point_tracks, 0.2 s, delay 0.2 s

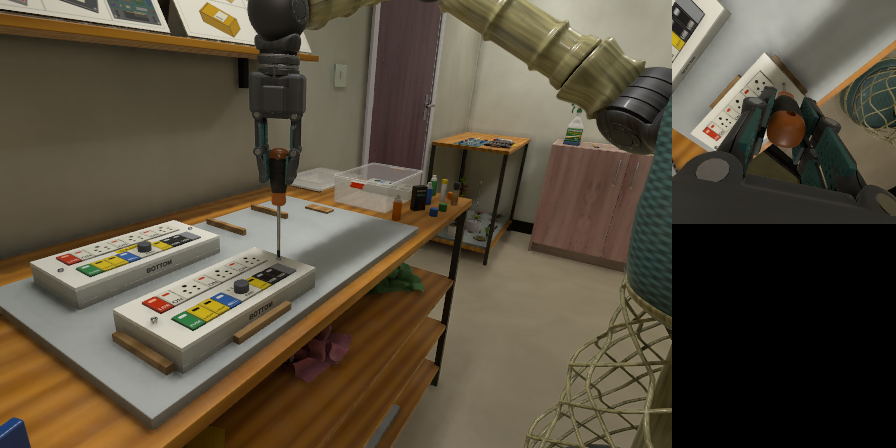R -94 -89 654, -5 94 34, 100 6 -2, 28. Base. Camera 1138, 5 -94 -34
0: (277.5, 91.2, 0.614)
1: (262.7, 167.7, 0.654)
2: (292.3, 169.3, 0.654)
base: (0.000, 0.000, 0.000)

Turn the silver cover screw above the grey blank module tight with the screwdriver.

0: (277.4, 88.6, 0.613)
1: (266.0, 167.1, 0.643)
2: (288.5, 165.4, 0.663)
